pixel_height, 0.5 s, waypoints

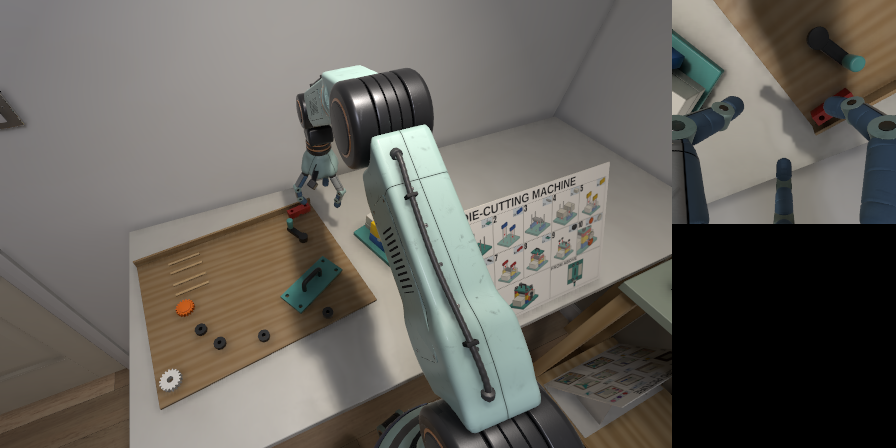R -38 612 658, 2 100 1, -78 1 62, 86, tips 0 -51 147, 44 26 147, -44 25 147. Base. Head -39 48. Camera 721, 0 74 67, 100 0 0

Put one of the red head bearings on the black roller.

R300201079500537501501t500500500i500500500m499500500 B500500500 E501500
